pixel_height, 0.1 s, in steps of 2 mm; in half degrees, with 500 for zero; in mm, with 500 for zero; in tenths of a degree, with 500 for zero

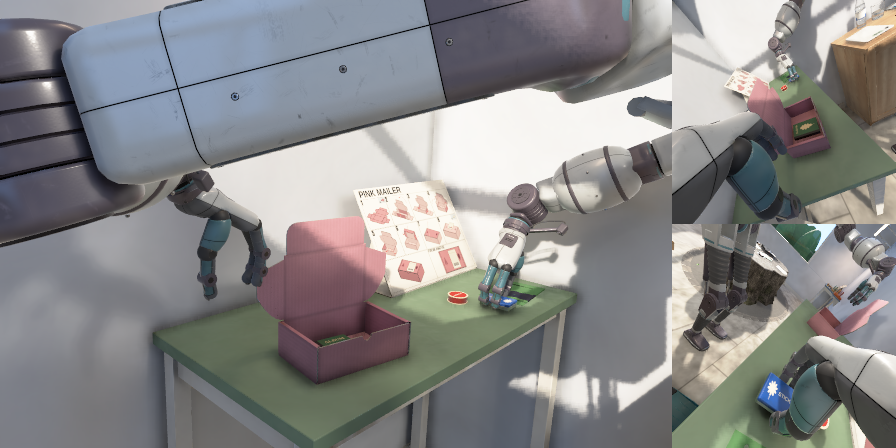R 415 438 1237, -10 99 9, -64 1 -77, 46, tips 21 23 153, 30 89 154, 5 90 155. L -162 277 828, 0 100 0, -62 0 -79, 70, tips 21 -13 153, 30 -103 155, 6 -104 155. Base. Camera 1267, 1 21 98, 100 -3 0

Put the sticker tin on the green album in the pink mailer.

R498283434500500500485t502524495i500485497m500493498 L232280495500500500501t500499500i500500500m500500500 B500500500
